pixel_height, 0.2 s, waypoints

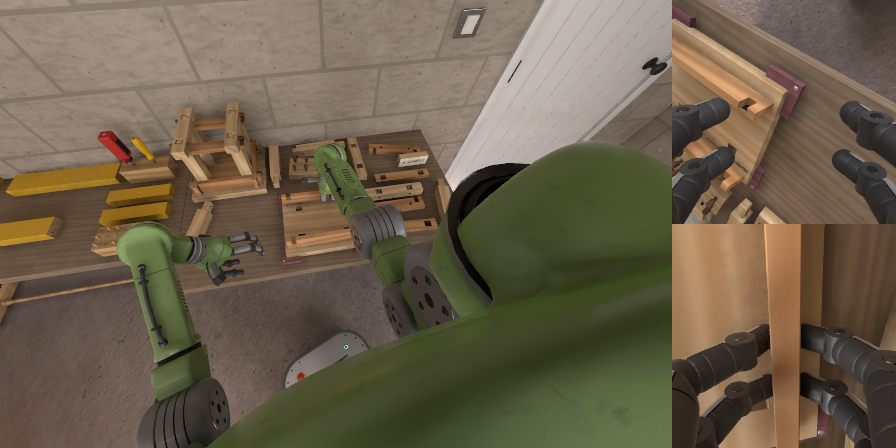R -37 761 585, -8 97 24, -16 -25 96, 9, tips 19 -11 146, 18 14 145, -18 14 145, -18 -12 144. L -244 632 264, 43 87 26, -74 50 -45, 69, tips 18 43 146, 18 -42 146, -18 -42 146, -18 43 146. Base. Head -31 59. Camera 831, 0 86 51, 100 0 0

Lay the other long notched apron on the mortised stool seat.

R326193067496499500491t500526485i500464479m500466479r500532480 L247256199500500500501t500500500i500500500m500500500r500500500
